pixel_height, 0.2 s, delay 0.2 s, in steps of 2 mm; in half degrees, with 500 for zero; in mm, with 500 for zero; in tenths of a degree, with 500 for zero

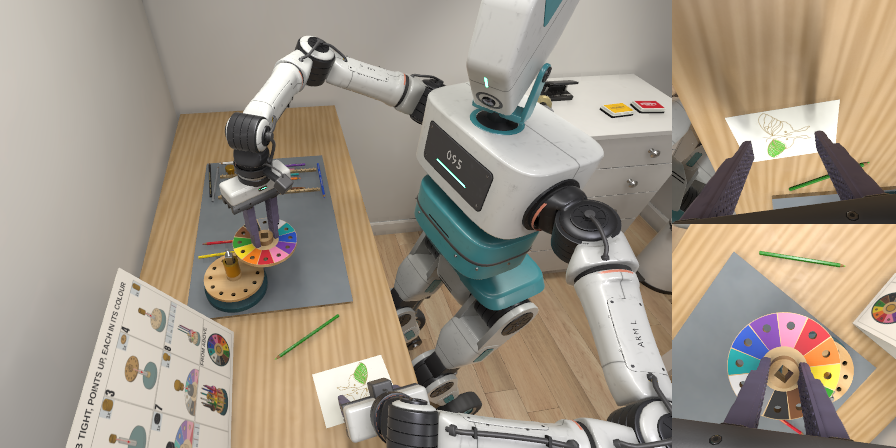R -143 622 572, 0 100 0, -78 0 -62, 34. L 69 748 281, -14 87 48, -96 0 -28, 76. Base. Camera 1640, 1 71 70, 100 -2 0

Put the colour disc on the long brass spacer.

R256236509500500500466 L364395446 B500500500
